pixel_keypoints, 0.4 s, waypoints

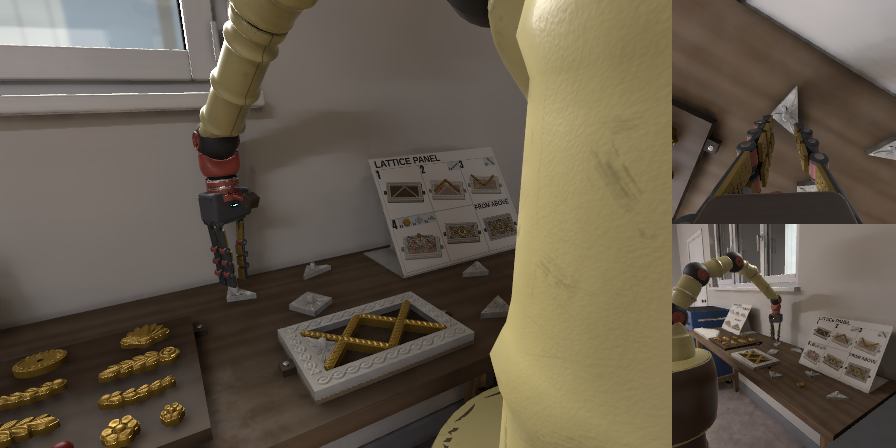R -215 105 769, 5 96 27, 55 -25 79, 28. Base. Camera 1160, -5 -96 -27

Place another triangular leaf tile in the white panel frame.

R389491513388577514404565514 B500500500
